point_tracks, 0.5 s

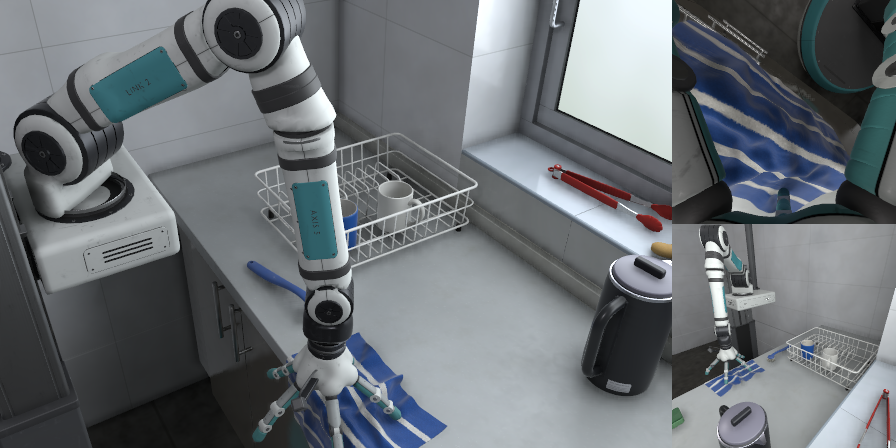R -23 318 1111, -6 85 53, -23 -53 82, 158, tips 0 -118 127, 111 -36 129, 69 95 130, -71 97 127, -115 -37 126. Camera 882, 0 -83 -56
0: (324.6, 360.2, 1.047)
1: (333.4, 456.4, 1.038)
2: (310.3, 375.2, 1.184)
3: (0.000, -0.118, 0.127)
4: (0.111, -0.036, 0.129)
5: (0.069, 0.095, 0.130)
6: (-0.071, 0.097, 0.127)
7: (-0.115, -0.037, 0.126)

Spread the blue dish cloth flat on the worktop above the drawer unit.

0: (310.7, 365.9, 1.037)
1: (315.0, 464.4, 1.022)
2: (294.0, 383.0, 1.170)
4: (0.112, -0.036, 0.128)
5: (0.070, 0.096, 0.128)
6: (-0.067, 0.093, 0.131)
7: (-0.110, -0.036, 0.131)
